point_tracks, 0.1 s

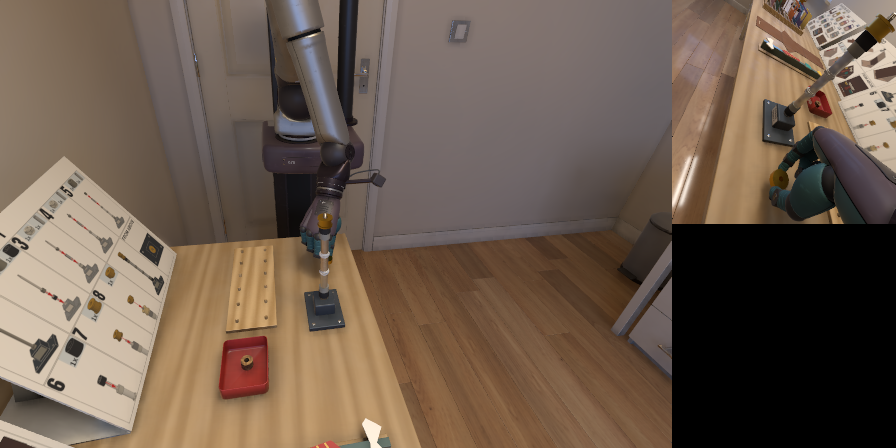R -20 76 784, -3 84 54, -28 52 -81, 9, tips 15 30 124, 15 64 126, 6 44 71, -10 40 63, -21 40 57. Camera 533, 3 -84 -54
0: (326.9, 211.0, 0.719)
1: (327.9, 252.6, 0.796)
2: (324.1, 260.2, 0.773)
3: (0.015, 0.030, 0.124)
4: (0.015, 0.064, 0.126)
5: (0.006, 0.044, 0.071)
6: (-0.010, 0.040, 0.063)
7: (-0.021, 0.040, 0.057)

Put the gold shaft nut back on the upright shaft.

0: (327.4, 185.6, 0.686)
1: (327.8, 232.6, 0.760)
2: (325.1, 237.6, 0.743)
3: (0.016, 0.041, 0.121)
4: (0.017, 0.054, 0.123)
5: (0.006, 0.044, 0.068)
6: (-0.010, 0.040, 0.060)
7: (-0.020, 0.039, 0.056)
